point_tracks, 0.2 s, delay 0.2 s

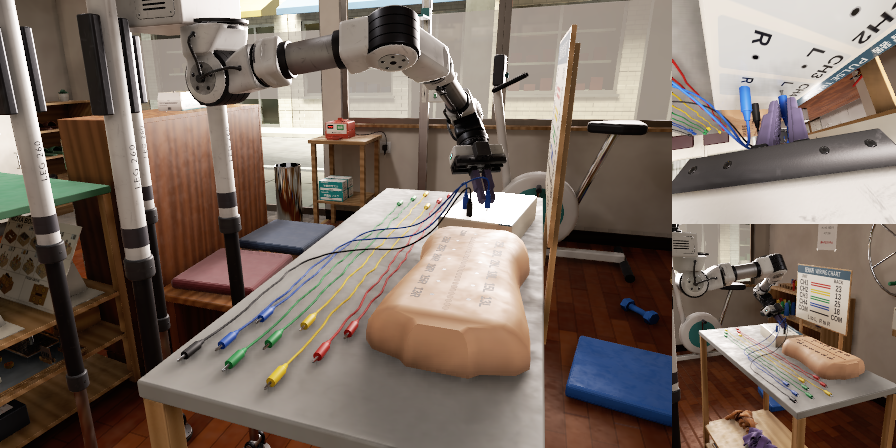R 322 -58 1040, 8 89 -44, 100 -5 7, 10. Base. Camera 1130, -3 -96 -30
0: (473.7, 149.5, 1.093)
1: (478.3, 196.1, 1.039)
2: (492.1, 195.4, 1.041)
base: (0.000, 0.000, 0.000)

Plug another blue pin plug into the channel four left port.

0: (473.5, 152.8, 1.095)
1: (480.3, 199.6, 1.042)
2: (489.4, 199.1, 1.044)
